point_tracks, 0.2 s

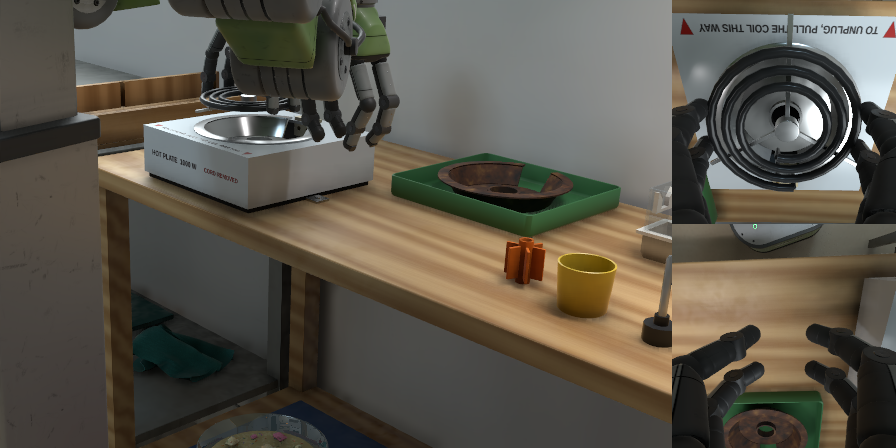R 11 -109 1167, -4 95 31, -69 -25 68, 38, tips 19 -27 146, 18 27 146, -18 27 146, -18 -27 146. L -118 -177 1346, -4 95 31, -69 -25 68, 124, tips 19 70 147, 18 -70 146, -18 -71 147, -18 69 147. Base. Camera 384, 4 -95 -31
0: (349.0, 29.1, 1.129)
1: (361.4, 136.0, 1.147)
2: (327.7, 126.8, 1.186)
3: (0.019, -0.027, 0.146)
4: (0.018, 0.027, 0.146)
5: (-0.018, 0.027, 0.146)
6: (-0.018, -0.027, 0.146)
10: (249.7, 4.2, 1.309)
11: (216.5, 85.4, 1.395)
12: (282.9, 102.2, 1.297)
13: (0.019, 0.070, 0.147)
14: (0.018, -0.070, 0.146)
15: (-0.018, -0.071, 0.147)
16: (-0.018, 0.069, 0.147)
base: (0.000, 0.000, 0.000)

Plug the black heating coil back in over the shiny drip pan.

0: (348.7, 29.1, 1.129)
1: (361.4, 136.0, 1.147)
2: (327.6, 126.9, 1.186)
6: (-0.018, -0.026, 0.146)
10: (249.2, 3.8, 1.308)
11: (219.7, 85.8, 1.389)
12: (279.2, 101.0, 1.301)
13: (0.018, 0.038, 0.151)
14: (0.020, -0.019, 0.148)
15: (-0.016, -0.018, 0.149)
16: (-0.016, 0.015, 0.148)
